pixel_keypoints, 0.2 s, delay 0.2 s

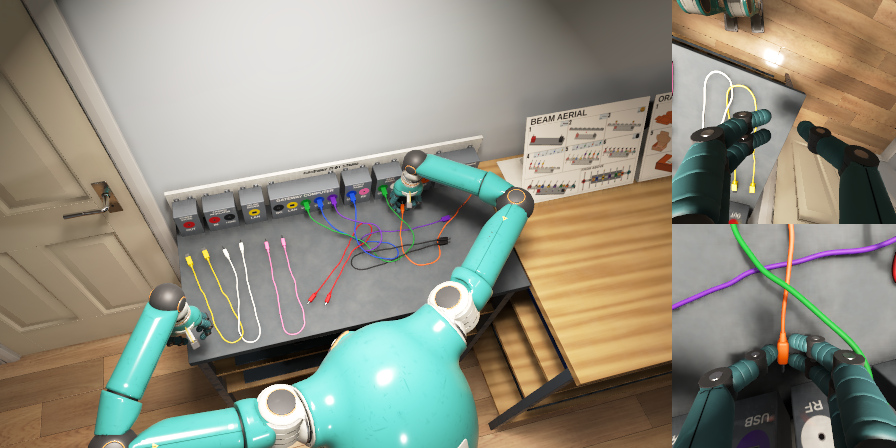R 216 -56 1646, -5 51 86, -100 -4 -3, 10, tips 0 -15 146, 12 12 147, -12 11 147. L -360 282 1272, -2 52 86, -85 44 -28, 27, tips 0 23 146, 12 -21 147, -12 -21 147. Base. Camera 1384, 2 -53 -85

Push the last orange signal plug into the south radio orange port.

R572434487569467487563467488t500523489i500482492m500483492 L345640500347673499366658501t500501500i500500500m500500500 B500500500
